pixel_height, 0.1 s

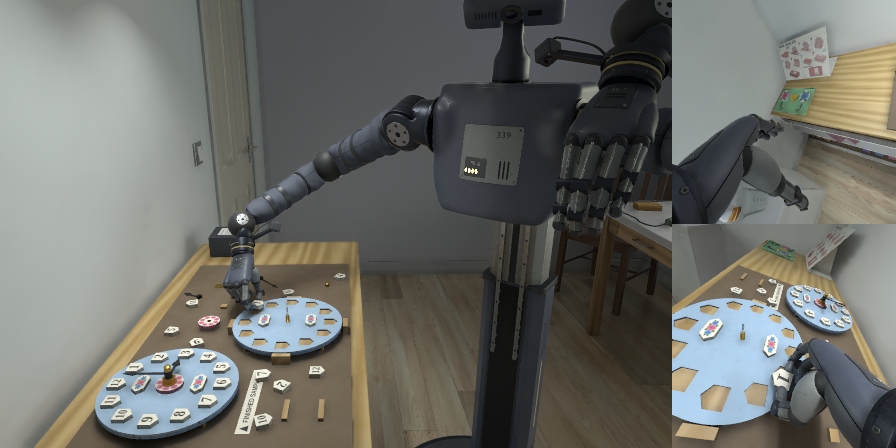R -212 561 1085, 29 96 -7, -23 0 -97, 13, tips 17 27 106, 17 66 108, 6 45 62, -10 43 56, -22 41 51. L 273 151 513, 0 100 0, 66 0 75, 96, tips 15 12 123, 21 -106 124, 4 -106 125, -12 -107 122, -28 -104 102. Base. Camera 607, -1 30 95, 100 2 0

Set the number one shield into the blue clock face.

R253308045500480500487t500505498i501493497m500500500r500500500l500500500 L582207456 B500500500
